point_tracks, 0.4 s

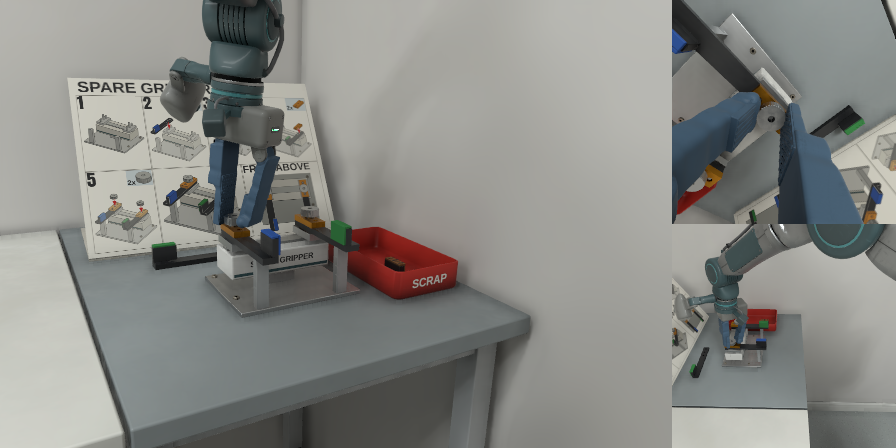R -144 -12 713, -14 94 32, -89 -26 37, 24. Base. Camera 280, 3 -96 -26
0: (233.6, 123.1, 0.675)
1: (240.0, 217.9, 0.704)
2: (212.9, 209.5, 0.721)
base: (0.000, 0.000, 0.000)

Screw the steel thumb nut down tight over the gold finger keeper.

0: (232.3, 123.1, 0.673)
1: (233.5, 215.3, 0.710)
2: (233.0, 209.8, 0.728)
